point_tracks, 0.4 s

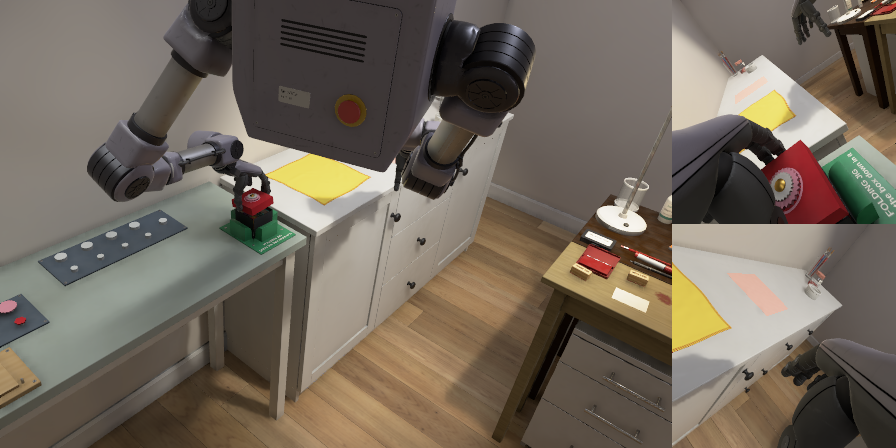R 195 -135 1589, -10 83 55, 36 -49 79, 96, tips 15 -12 123, 26 105 124, 5 106 125, -16 106 122, -40 102 103. L -228 -66 1458, 2 83 56, -64 45 -63, 76, tips 15 -2 124, 25 -93 125, 5 -93 125, -12 -43 56, -28 -40 51. Base. Camera 872, 10 -83 -55
0: (408.0, 140.5, 1.522)
1: (395.7, 186.0, 1.542)
2: (406.0, 169.5, 1.635)
3: (0.015, -0.012, 0.123)
4: (0.026, 0.105, 0.124)
5: (0.005, 0.106, 0.125)
6: (-0.016, 0.106, 0.122)
7: (-0.040, 0.102, 0.103)
10: (246.0, 159.1, 1.390)
11: (238.0, 206.1, 1.428)
12: (263.9, 191.3, 1.488)
13: (0.015, -0.002, 0.124)
14: (0.025, -0.093, 0.125)
15: (0.005, -0.093, 0.125)
16: (-0.012, -0.043, 0.056)
17: (-0.028, -0.040, 0.051)
base: (0.000, 0.000, 0.000)

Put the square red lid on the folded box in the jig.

0: (408.1, 140.5, 1.522)
1: (395.7, 186.0, 1.542)
2: (406.0, 169.5, 1.635)
10: (245.5, 162.1, 1.393)
11: (239.7, 207.7, 1.436)
12: (261.5, 195.0, 1.487)
13: (0.016, -0.014, 0.125)
14: (0.025, -0.088, 0.126)
15: (0.005, -0.087, 0.125)
16: (-0.012, -0.042, 0.056)
